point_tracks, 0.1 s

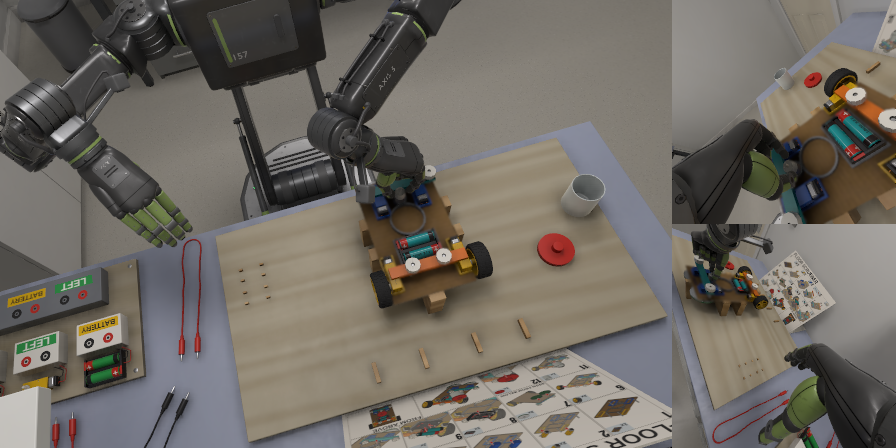R -291 -24 771, 11 45 89, 76 54 -36, 96, tips 15 -12 123, 21 106 124, 4 106 125, -13 107 122, -28 104 102. L 121 -64 865, 10 45 89, -97 26 -3, 11, tips 15 -28 124, 16 -64 125, 6 -45 63, -10 -42 56, -22 -41 51. Base. Camera 1712, -11 -45 -89
0: (123.1, 169.2, 0.665)
1: (139.0, 190.9, 0.792)
2: (182.5, 227.8, 0.750)
3: (0.015, -0.012, 0.123)
4: (0.021, 0.106, 0.124)
5: (0.004, 0.106, 0.125)
6: (-0.013, 0.107, 0.122)
7: (-0.028, 0.104, 0.102)
10: (402.0, 151.4, 0.759)
11: (391.8, 191.1, 0.865)
12: (408.0, 186.8, 0.866)
13: (0.015, -0.028, 0.124)
14: (0.016, -0.064, 0.125)
15: (0.006, -0.045, 0.063)
16: (-0.010, -0.042, 0.056)
17: (-0.022, -0.041, 0.051)
base: (0.000, 0.000, 0.000)

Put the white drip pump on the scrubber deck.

0: (123.0, 169.2, 0.665)
1: (139.0, 191.0, 0.792)
2: (182.5, 227.9, 0.750)
10: (402.1, 145.1, 0.744)
11: (391.0, 186.5, 0.851)
12: (409.1, 181.6, 0.852)
13: (0.015, -0.027, 0.124)
14: (0.016, -0.067, 0.125)
15: (0.006, -0.045, 0.067)
16: (-0.010, -0.041, 0.060)
17: (-0.021, -0.039, 0.053)
